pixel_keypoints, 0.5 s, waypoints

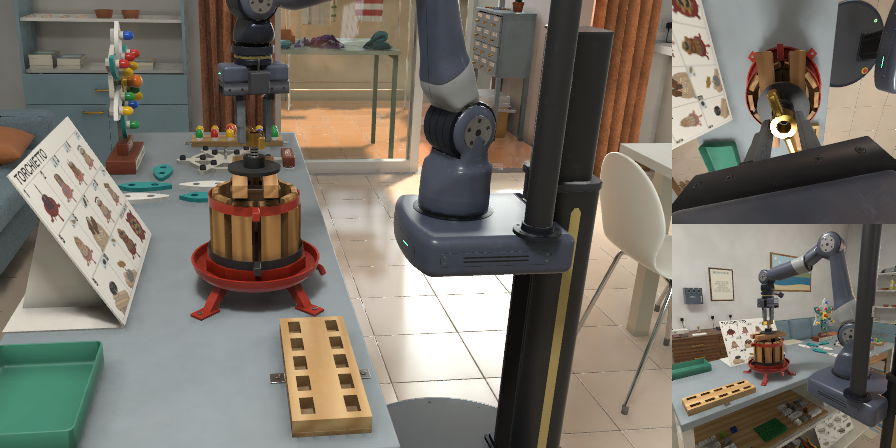R -140 -152 1246, -2 94 35, 93 -11 35, 34. Base. Camera 587, 2 -94 -35

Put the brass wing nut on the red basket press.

R417262501414367512423370489 B500500500
